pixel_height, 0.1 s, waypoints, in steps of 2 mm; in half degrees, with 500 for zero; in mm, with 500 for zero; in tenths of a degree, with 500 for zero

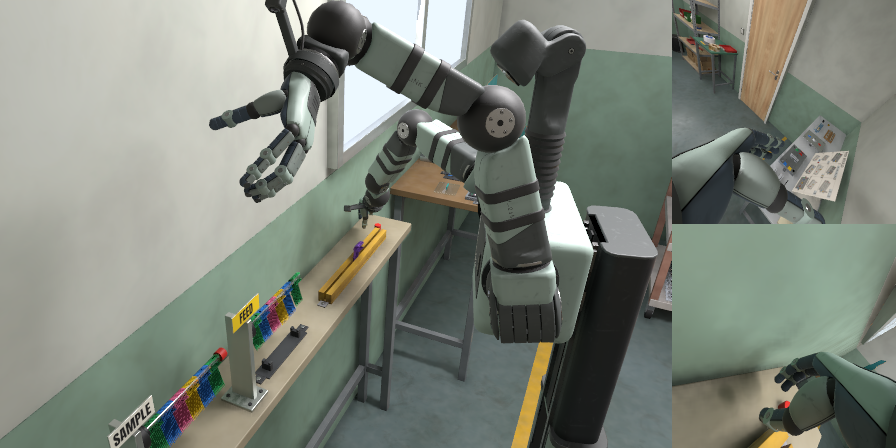R 96 865 1619, -6 98 20, -7 -20 98, 32, tips 13 17 105, 20 61 105, 5 61 105, -8 34 55. L -107 225 575, -86 43 -29, -45 -36 81, 81, tips 13 10 103, 18 -89 104, 3 -89 105, -11 -90 102. Base. Camera 1774, 0 48 88, 100 -1 0

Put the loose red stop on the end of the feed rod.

R369217454501542514499t500501499i500499500m500500500r500500500 L233151775500500500500 B500500500
